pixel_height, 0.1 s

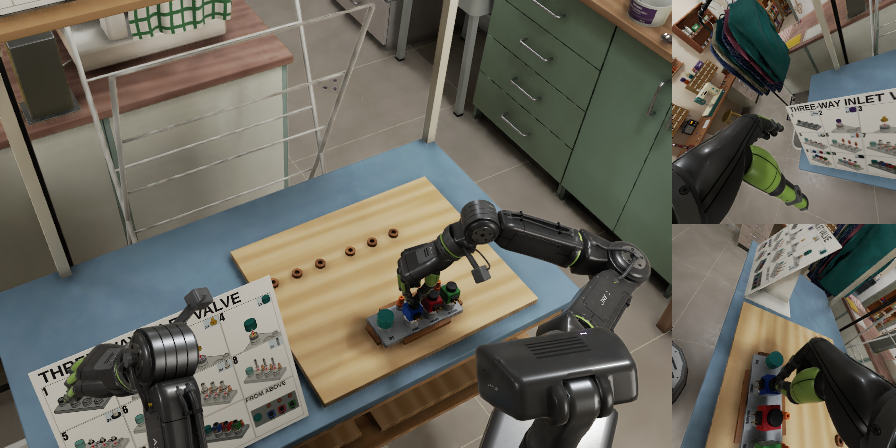R 198 1174 897, 1 100 0, -99 1 -12, 0, tips 14 42 124, 17 53 126, 7 44 64, -10 42 57, -22 41 52. L -259 916 521, 0 100 0, 91 0 -42, 96, tips 15 12 123, 21 -106 124, 4 -106 125, -13 -107 122, -28 -104 102. Base. Camera 1287, 3 73 68, 100 -3 0

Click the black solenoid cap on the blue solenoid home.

R414301100500500500501t501508497i501492497m500500503r500499502l500500501 L124395371 B500500500
